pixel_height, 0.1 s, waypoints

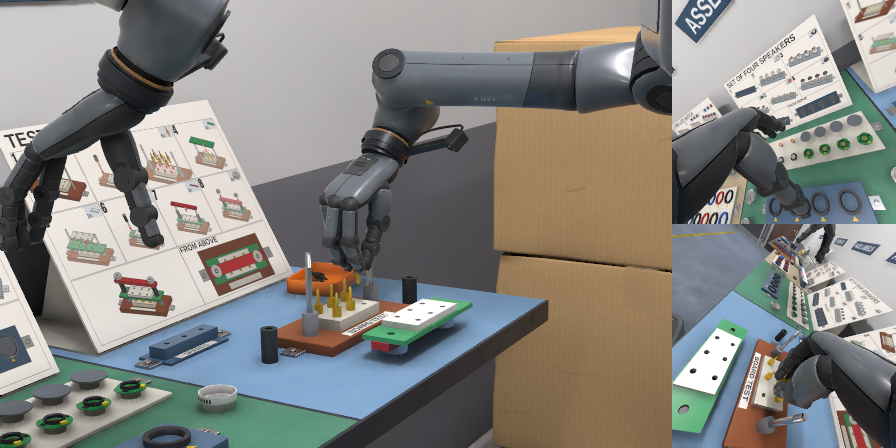R 22 332 1363, -3 100 -2, -73 -4 -68, 2, tips 16 37 123, 24 55 124, 6 57 125, -14 43 56. L -226 203 962, 0 100 0, 98 0 -22, 96, tips 17 13 122, 29 -106 123, 6 -107 125, -18 -107 121. Camera 419, -1 20 98, 100 3 0

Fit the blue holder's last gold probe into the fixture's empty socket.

R365267076499501499498t500509497i500497500m500495498r500500500 L086231216500499500500
